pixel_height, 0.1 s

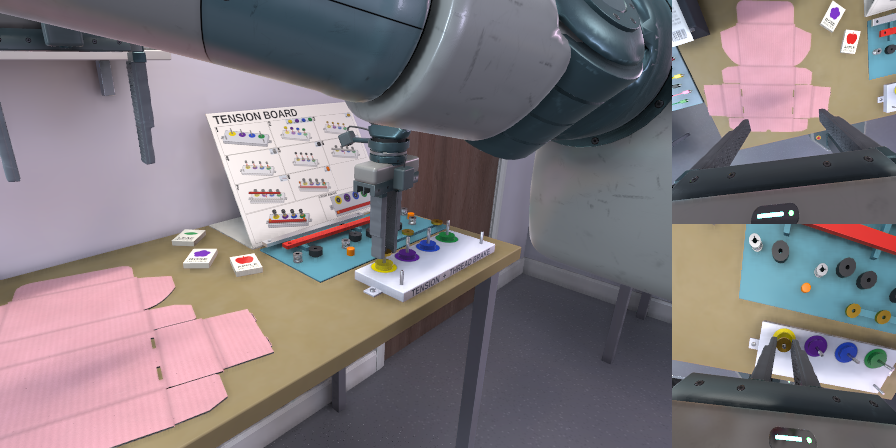R 89 326 744, 0 100 1, 68 0 73, 26. L -292 108 501, 0 100 0, 80 0 60, 128. Base. Camera 380, 0 35 94, 100 0 0

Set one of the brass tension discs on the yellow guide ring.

R383255037500500500474 L083160271 B500500500
